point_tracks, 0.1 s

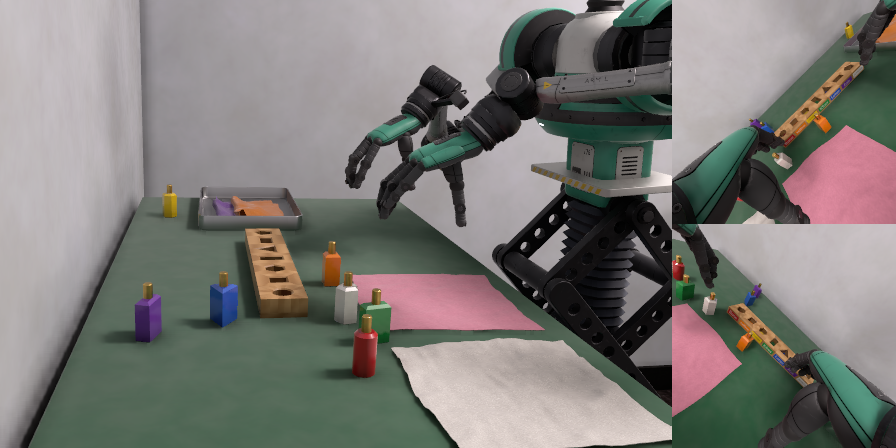R 91 -77 1229, -10 98 19, -91 -2 -40, 96, tips 15 -12 123, 21 106 124, 4 107 126, -12 107 122, -28 104 103. L 131 -15 980, -14 96 25, 99 14 1, 96, tips 15 12 123, 21 -102 126, 4 -106 125, -12 -106 122, -28 -104 102. Base. Camera 370, 5 -97 -24
0: (390.7, 118.7, 1.206)
1: (409.5, 183.7, 1.253)
2: (355.4, 181.0, 1.206)
3: (0.015, -0.012, 0.123)
4: (0.021, 0.106, 0.124)
5: (0.004, 0.107, 0.126)
6: (-0.012, 0.107, 0.122)
7: (-0.028, 0.104, 0.103)
10: (435.4, 134.4, 0.950)
11: (459.5, 218.4, 0.981)
12: (383.7, 207.8, 0.980)
13: (0.015, 0.012, 0.123)
14: (0.021, -0.102, 0.126)
15: (0.004, -0.106, 0.125)
16: (-0.012, -0.106, 0.122)
17: (-0.028, -0.104, 0.102)
base: (0.000, 0.000, 0.000)

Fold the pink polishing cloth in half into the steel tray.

0: (390.6, 118.6, 1.207)
1: (409.4, 183.5, 1.254)
2: (355.4, 180.8, 1.207)
6: (-0.013, 0.107, 0.121)
7: (-0.028, 0.105, 0.102)
10: (435.3, 133.7, 0.952)
11: (459.4, 217.7, 0.982)
12: (383.7, 207.1, 0.981)
14: (0.021, -0.106, 0.124)
15: (0.004, -0.107, 0.125)
base: (0.000, 0.039, -0.001)
